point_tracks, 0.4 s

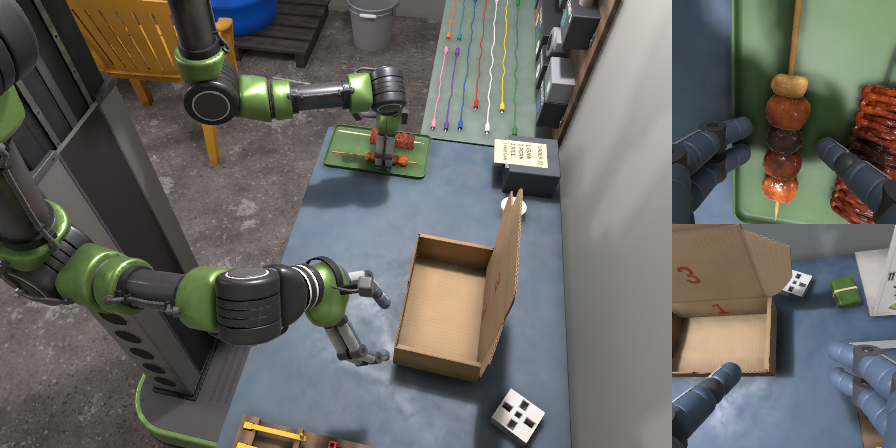R 62 151 746, 67 52 54, -18 81 -55, 66, tips 0 -42 145, 12 41 147, -12 42 146. L 122 -166 1237, 2 69 73, 23 -71 67, 49, tips 0 33 145, 12 -32 147, -12 -33 147. Base. Camera 1684, -4 -61 -79
0: (321.3, 289.5, 0.681)
1: (381.1, 299.8, 0.770)
2: (373.1, 354.2, 0.722)
3: (0.000, -0.042, 0.145)
4: (0.012, 0.041, 0.147)
5: (-0.012, 0.042, 0.146)
10: (388.5, 112.8, 1.150)
11: (387.8, 145.9, 1.260)
12: (383.2, 163.7, 1.214)
13: (0.000, 0.033, 0.145)
14: (0.012, -0.032, 0.147)
15: (-0.012, -0.033, 0.147)
base: (0.000, 0.000, 0.000)

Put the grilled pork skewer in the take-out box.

0: (321.9, 289.1, 0.681)
1: (381.6, 299.4, 0.770)
2: (373.6, 354.0, 0.722)
4: (0.012, 0.041, 0.146)
5: (-0.012, 0.042, 0.147)
10: (388.8, 113.3, 1.152)
11: (386.7, 151.6, 1.248)
12: (384.8, 158.9, 1.229)
13: (0.000, 0.019, 0.142)
14: (0.012, -0.021, 0.144)
15: (-0.012, -0.022, 0.144)
